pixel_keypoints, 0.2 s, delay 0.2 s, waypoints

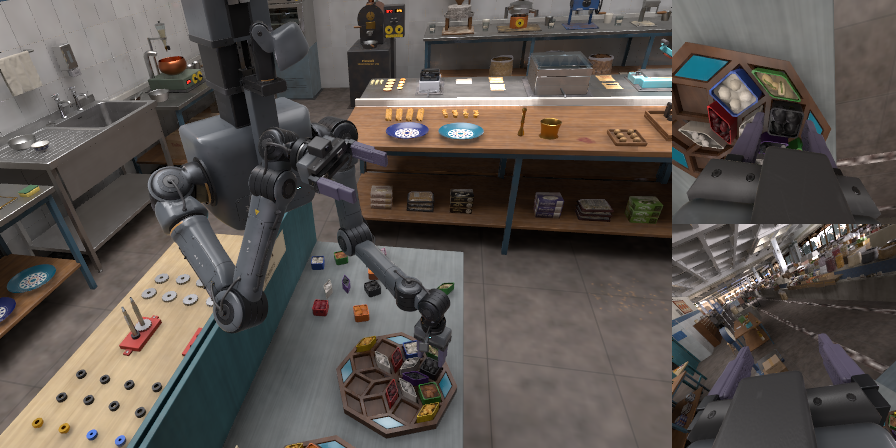R 53 -86 790, 80 34 -50, -58 68 -46, 94. L 283 393 1306, 9 83 54, 80 27 -54, 55. Base. Camera 1143, -8 -83 -55

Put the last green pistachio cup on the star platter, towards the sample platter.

R477400500545399500510458500 L599622552606672550588657549 B500500500
